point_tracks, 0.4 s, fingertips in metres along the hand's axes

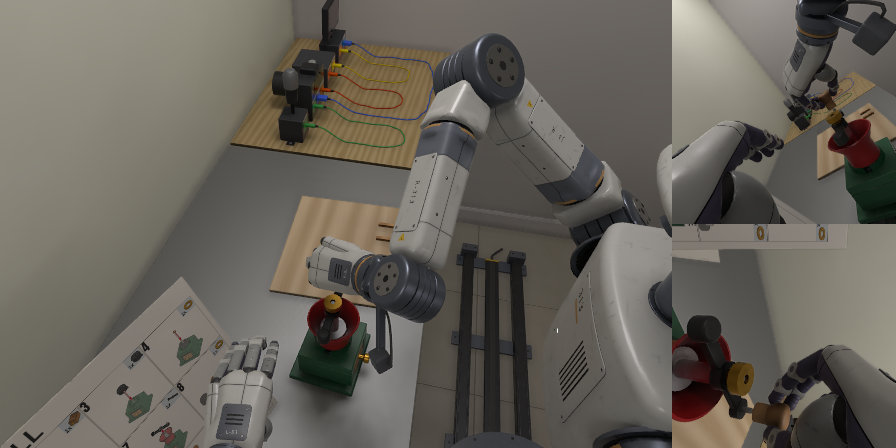R 6 76 789, 12 -2 99, -98 -14 12, 20, tips 15 27 124, 25 60 125, 6 64 125, -10 43 56, -22 42 51. L -96 229 657, 4 15 99, -5 99 -15, 96, tips 15 12 123, 21 -106 124, 4 -106 125, -13 -107 122, -28 -104 102. Base. Camera 835, 0 -69 -72
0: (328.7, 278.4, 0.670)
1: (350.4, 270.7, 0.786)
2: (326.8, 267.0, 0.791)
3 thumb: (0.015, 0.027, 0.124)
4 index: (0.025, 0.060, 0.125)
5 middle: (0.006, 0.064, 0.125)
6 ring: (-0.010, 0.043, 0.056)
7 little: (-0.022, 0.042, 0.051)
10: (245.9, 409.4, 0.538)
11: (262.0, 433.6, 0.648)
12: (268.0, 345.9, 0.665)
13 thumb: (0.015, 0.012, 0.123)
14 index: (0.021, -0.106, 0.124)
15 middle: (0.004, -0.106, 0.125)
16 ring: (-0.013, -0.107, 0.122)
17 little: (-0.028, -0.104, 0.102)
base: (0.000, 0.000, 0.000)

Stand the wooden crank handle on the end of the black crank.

0: (328.9, 283.9, 0.678)
1: (345.9, 274.7, 0.796)
2: (331.1, 272.4, 0.799)
3 thumb: (0.018, 0.049, 0.117)
4 index: (0.022, 0.049, 0.121)
5 middle: (0.006, 0.054, 0.121)
6 ring: (-0.011, 0.043, 0.055)
7 little: (-0.021, 0.041, 0.051)
10: (245.8, 409.6, 0.538)
11: (261.9, 433.8, 0.648)
12: (268.0, 346.1, 0.665)
